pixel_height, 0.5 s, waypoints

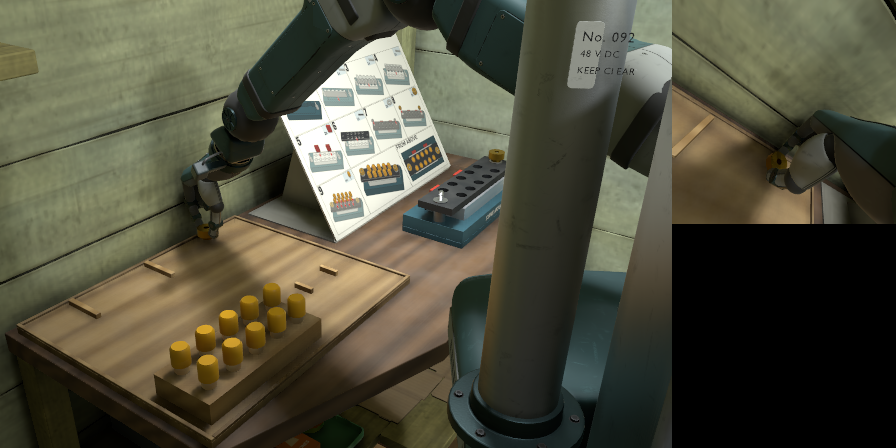R -203 477 961, 0 100 0, -70 0 72, 12, tips 15 28 124, 15 65 125, 7 44 69. Base. Camera 515, 0 44 90, 100 -1 0

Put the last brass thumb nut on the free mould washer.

R236205085500504500488t501515496i502485495m500500495 B500500500
